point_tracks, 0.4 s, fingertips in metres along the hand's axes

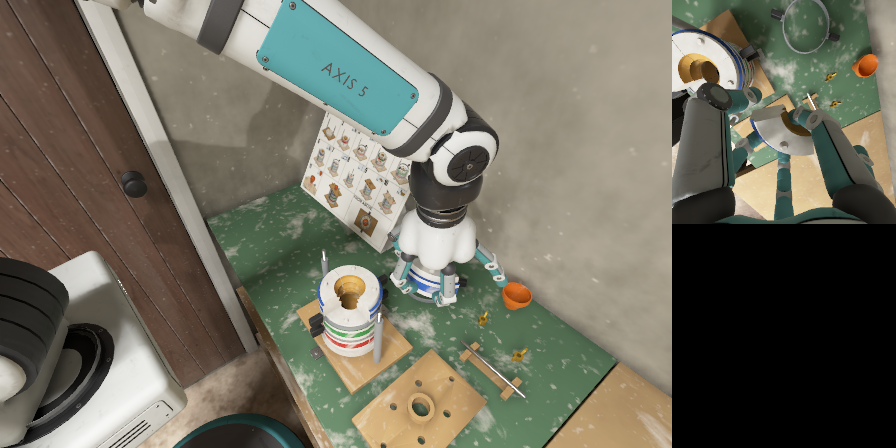R 152 83 512, 14 66 74, 68 48 -55, 110, tips 0 -53 146, 18 -5 149, 61 83 140, -19 27 147, -31 -10 146. Base. Camera 645, -6 -75 -66
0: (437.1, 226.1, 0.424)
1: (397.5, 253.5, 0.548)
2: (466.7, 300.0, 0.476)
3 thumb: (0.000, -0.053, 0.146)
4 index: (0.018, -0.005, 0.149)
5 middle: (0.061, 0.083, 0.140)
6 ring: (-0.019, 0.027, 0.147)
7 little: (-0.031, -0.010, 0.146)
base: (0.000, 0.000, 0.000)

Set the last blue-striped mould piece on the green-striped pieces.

0: (356.2, 235.8, 0.438)
1: (329.5, 267.9, 0.551)
2: (391.0, 297.8, 0.504)
3 thumb: (0.000, -0.053, 0.147)
4 index: (0.005, -0.001, 0.143)
5 middle: (0.060, 0.082, 0.140)
6 ring: (-0.014, 0.022, 0.144)
7 little: (-0.024, -0.009, 0.144)
